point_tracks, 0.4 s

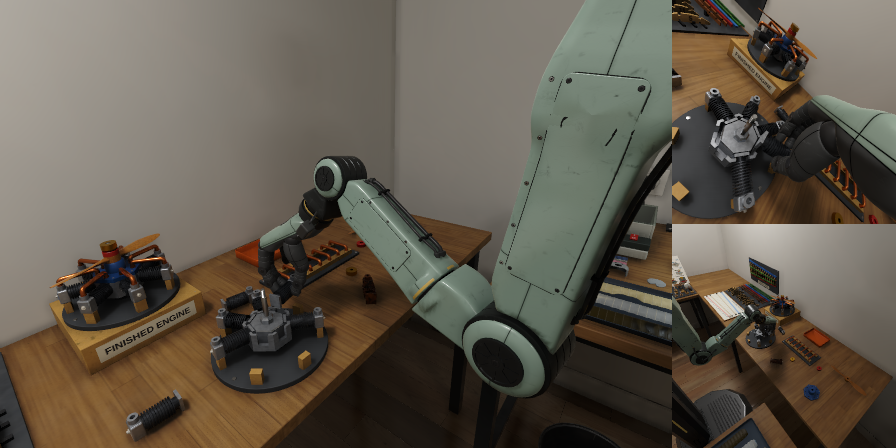R -99 124 711, 5 92 38, -88 -14 46, 22, tips 20 36 148, 30 77 150, 8 77 149, -14 52 67. Base. Camera 475, -5 -92 -38
0: (279.7, 230.2, 0.665)
1: (294.9, 286.9, 0.701)
2: (277.8, 282.2, 0.721)
3: (0.020, 0.036, 0.148)
4: (0.030, 0.077, 0.150)
5: (0.008, 0.077, 0.149)
6: (-0.014, 0.052, 0.067)
base: (0.000, 0.000, 0.000)

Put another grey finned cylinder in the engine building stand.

0: (280.5, 231.7, 0.667)
1: (292.7, 287.5, 0.706)
2: (281.5, 284.6, 0.718)
3: (0.022, 0.060, 0.140)
4: (0.030, 0.065, 0.146)
5: (0.008, 0.065, 0.145)
6: (-0.013, 0.052, 0.067)
